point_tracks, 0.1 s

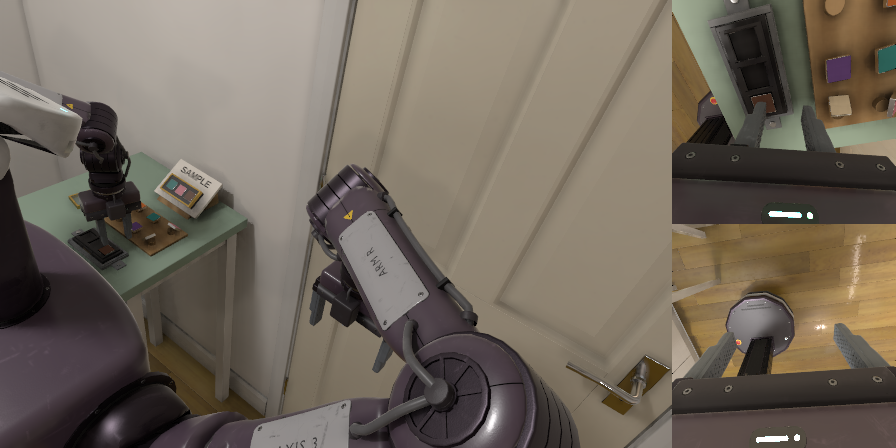R 17 173 710, -17 77 61, 78 48 -40, 110. L -493 26 1060, -15 78 60, 78 -27 56, 39. Base. Camera 1663, 17 -77 -61
0: (362.1, 282.2, 0.637)
1: (313.2, 313.8, 0.736)
2: (381.5, 363.9, 0.684)
10: (108.1, 190.4, 0.988)
11: (128.8, 230.9, 1.076)
12: (101.2, 238.5, 1.043)
base: (0.000, 0.000, 0.000)

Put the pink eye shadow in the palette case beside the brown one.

0: (362.3, 282.3, 0.637)
1: (313.3, 313.7, 0.737)
2: (381.6, 363.9, 0.685)
10: (123.6, 182.2, 1.005)
11: (143.1, 225.6, 1.086)
12: (114.8, 228.4, 1.063)
base: (0.000, 0.000, -0.001)
